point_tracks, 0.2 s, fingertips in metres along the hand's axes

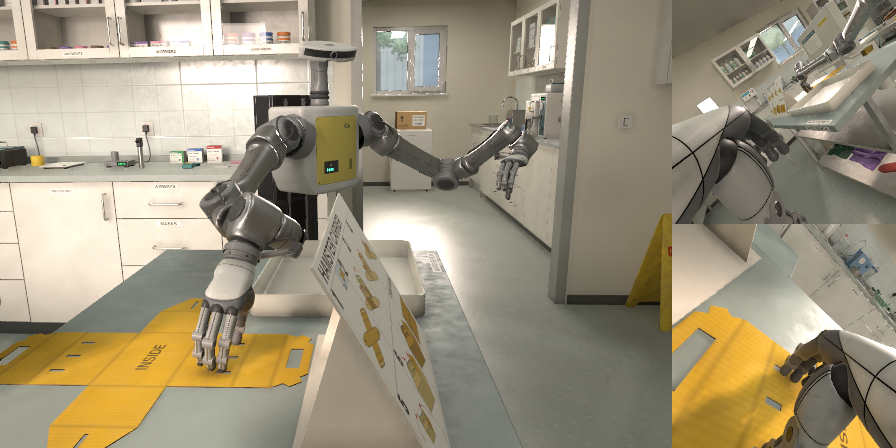R -178 210 885, -12 97 22, -19 20 -96, 79, tips 11 4 134, 25 98 135, 6 99 135, -11 99 131. L 542 -107 1703, -22 96 -20, 45 28 85, 69, tips 12 -8 134, 25 -93 135, 6 -94 135, -11 -94 131. Base. Camera 1236, -2 -97 -22
0: (234.2, 281.0, 0.859)
1: (239.2, 336.8, 0.933)
2: (216.3, 361.8, 0.838)
3 thumb: (0.011, 0.004, 0.134)
4 index: (0.025, 0.098, 0.135)
5 middle: (0.006, 0.099, 0.135)
6 ring: (-0.011, 0.099, 0.131)
10: (509.2, 155.2, 1.727)
11: (505.9, 194.3, 1.740)
12: (500.9, 185.1, 1.665)
13 thumb: (0.012, -0.008, 0.134)
14 index: (0.025, -0.093, 0.135)
15 middle: (0.006, -0.094, 0.135)
16 ring: (-0.011, -0.094, 0.131)
base: (0.000, 0.000, 0.000)

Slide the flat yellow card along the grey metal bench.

0: (223.5, 281.7, 0.866)
1: (229.5, 337.0, 0.940)
2: (205.0, 361.8, 0.845)
3 thumb: (0.011, 0.003, 0.134)
10: (509.3, 155.2, 1.726)
11: (506.0, 194.4, 1.740)
12: (501.0, 185.2, 1.665)
13 thumb: (0.012, -0.009, 0.134)
14 index: (0.025, -0.094, 0.135)
15 middle: (0.006, -0.093, 0.135)
